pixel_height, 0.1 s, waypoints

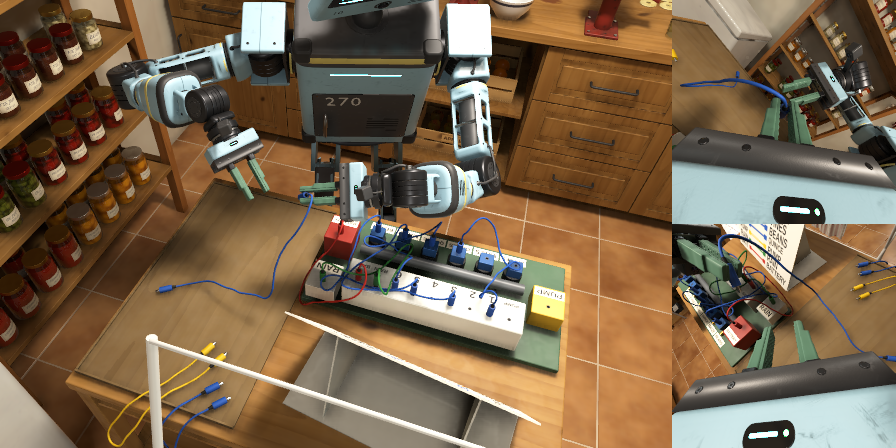R -163 797 835, 49 64 -60, -79 4 -61, 29. L -54 766 790, -97 20 11, -2 -58 82, 13. Base. Camera 1023, 1 73 68, 100 -1 0

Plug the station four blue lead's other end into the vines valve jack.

R233205204527517513500 L307195258500500500488 B500499500
